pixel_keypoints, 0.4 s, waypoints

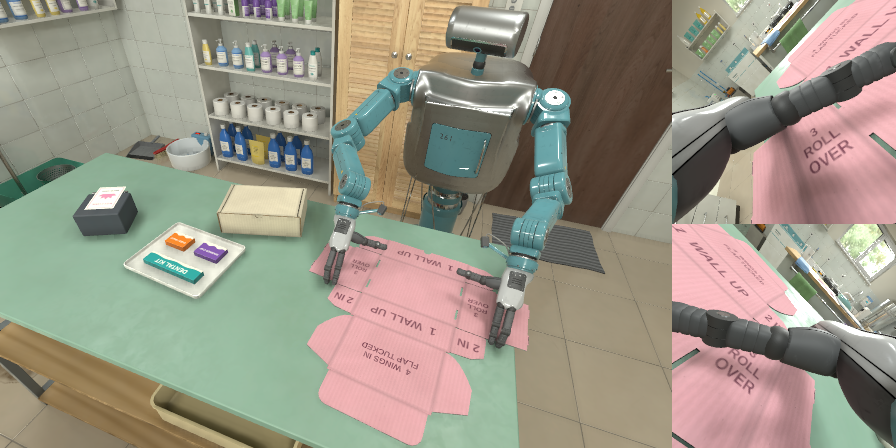R 10 116 938, -8 85 52, -35 46 -81, 96, tips 114 -10 57, 22 105 125, 3 107 126. L 372 232 817, -9 86 50, 38 -44 82, 94, tips 120 2 43, 21 -105 124, 6 -107 124. Base. Camera 1465, 3 -78 -63

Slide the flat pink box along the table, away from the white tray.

R508504510511542508498576518t506507481i498502499m500493501 L676581512658617509657663519t502497489i500498500m498501501
